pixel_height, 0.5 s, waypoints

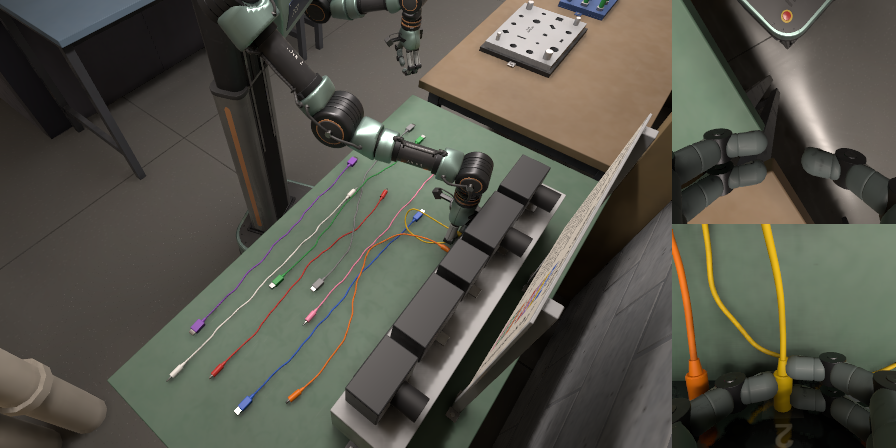R 293 925 610, 4 100 0, 58 -3 81, 5, tips 0 -12 128, 12 9 130, -12 10 131. L 212 865 1220, 0 100 0, -35 0 94, 23, tips 0 21 129, 12 -19 130, -12 -19 130. Base. Camera 954, -1 82 57, 100 2 0

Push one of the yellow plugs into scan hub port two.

R454231036500500500516t500494501i500510501m500508500 L404068089500500500501t500500499 B500500500
